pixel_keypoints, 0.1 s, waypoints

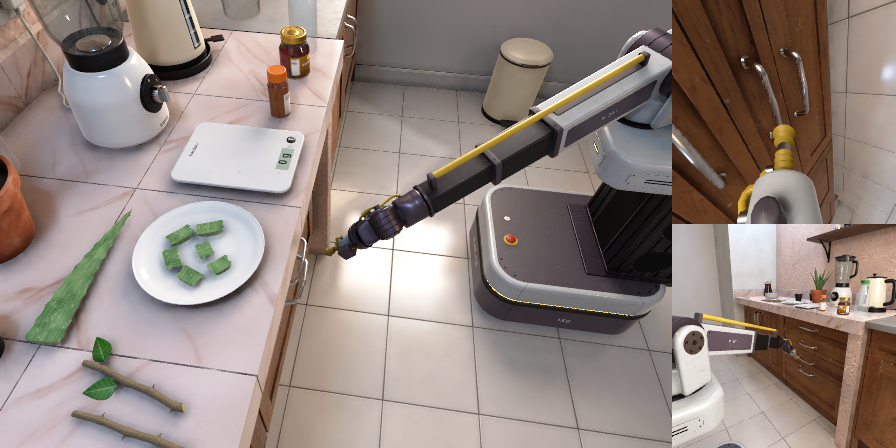R -18 72 1125, -69 39 61, 71 52 47, 40. Camera 1424, 2 -64 -77

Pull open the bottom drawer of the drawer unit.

R525525521484542520500559519
